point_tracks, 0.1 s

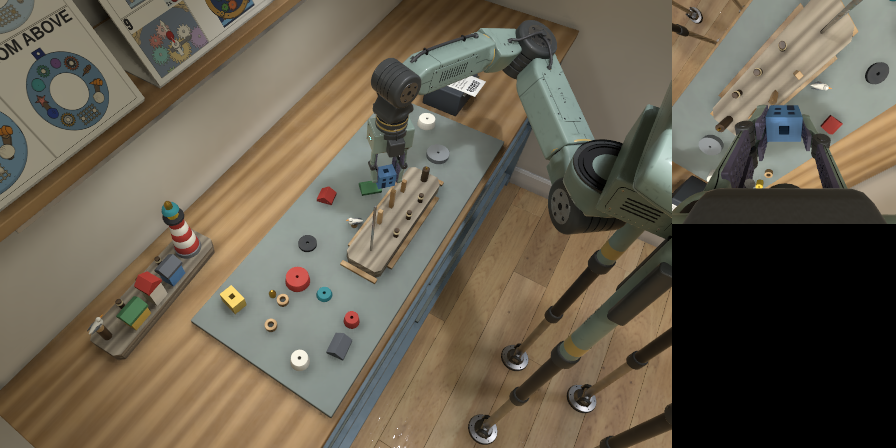R 111 -114 1081, 1 57 82, -97 20 -13, 39. Base. Camera 977, -1 -57 -82
0: (389.2, 132.4, 0.982)
1: (397.4, 169.1, 1.085)
2: (372.0, 174.1, 1.077)
base: (0.000, 0.000, 0.000)

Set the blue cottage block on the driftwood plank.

0: (388.3, 138.9, 0.971)
1: (392.8, 173.9, 1.076)
2: (374.8, 182.0, 1.063)
